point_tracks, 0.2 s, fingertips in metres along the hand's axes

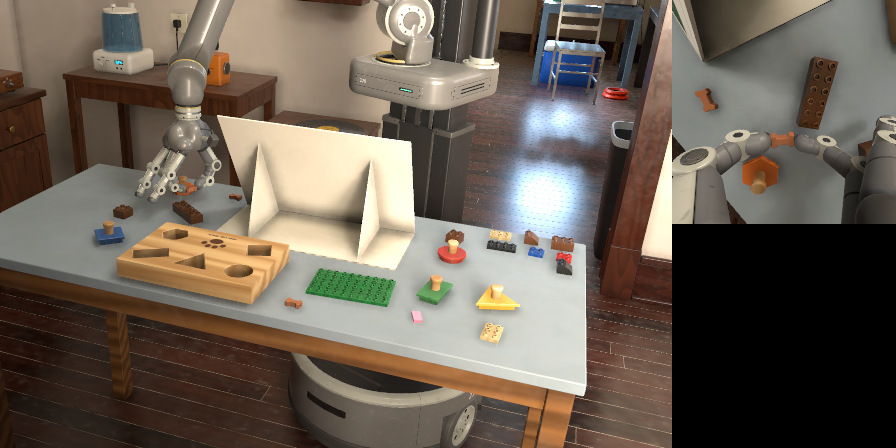R -354 -83 1700, -5 94 32, -70 20 -68, 28, tips 0 -28 158, 30 119 162, 0 23 160, -30 116 163. Camera 677, 5 -91 -41
0: (187.7, 139.9, 1.661)
1: (196.9, 187.0, 1.716)
2: (180.3, 190.3, 1.683)
3 thumb: (0.000, -0.028, 0.158)
4 index: (0.030, 0.119, 0.162)
5 middle: (0.000, 0.023, 0.160)
6 ring: (-0.030, 0.116, 0.163)

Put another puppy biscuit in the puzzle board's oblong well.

0: (179.4, 139.3, 1.611)
1: (188.9, 187.8, 1.665)
2: (172.1, 190.8, 1.637)
3 thumb: (0.000, -0.027, 0.157)
5 middle: (0.000, 0.022, 0.159)
6 ring: (-0.030, 0.116, 0.164)
